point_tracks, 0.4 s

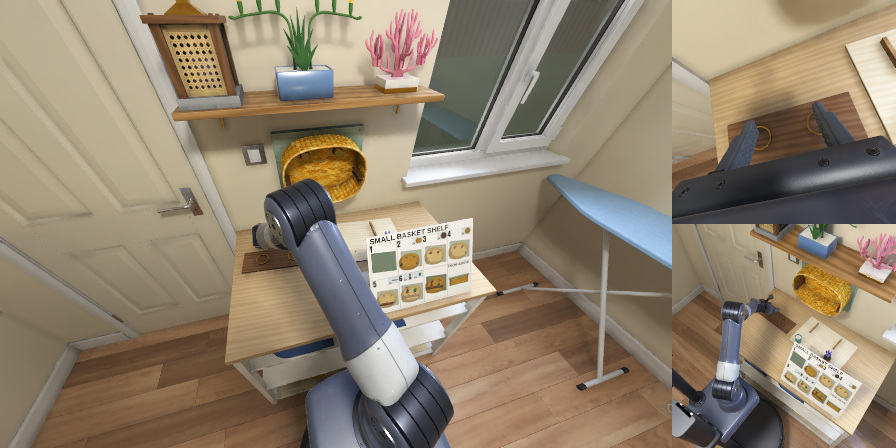R -239 49 888, -12 6 99, 99 -11 13, 68. Base. Head -14 43. Camera 810, 0 -73 -68
0: (269.8, 235.1, 0.770)
1: (263.4, 236.6, 0.883)
2: (286.1, 234.0, 0.894)
base: (0.000, 0.000, 0.000)
head: (-0.250, 0.746)

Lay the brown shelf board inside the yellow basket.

0: (269.9, 235.1, 0.769)
1: (263.5, 236.5, 0.883)
2: (286.2, 234.0, 0.894)
base: (0.001, 0.079, 0.002)
head: (-0.252, 0.746)
